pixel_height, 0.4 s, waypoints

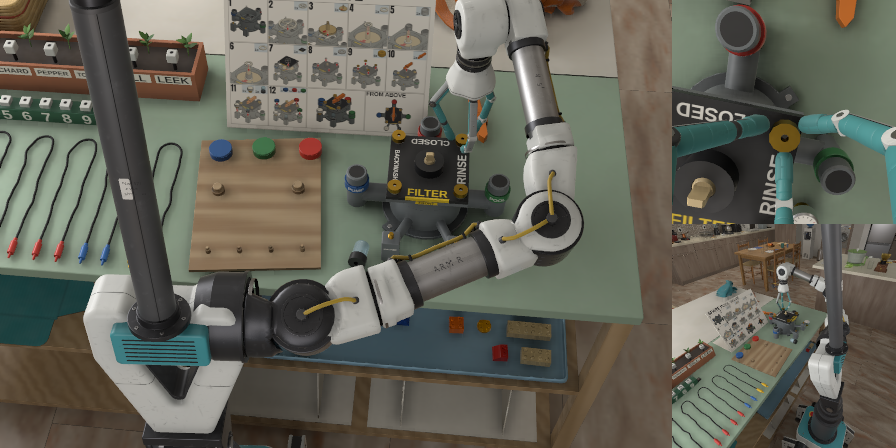R 208 1275 1084, 0 100 0, 91 0 -41, 28, tips 0 -21 200, 17 11 199, -17 10 200. Base. Camera 1411, -2 82 57, 100 2 0

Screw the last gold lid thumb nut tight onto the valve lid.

R461138136500500500479t500510498i492495498m508495497 B500500500
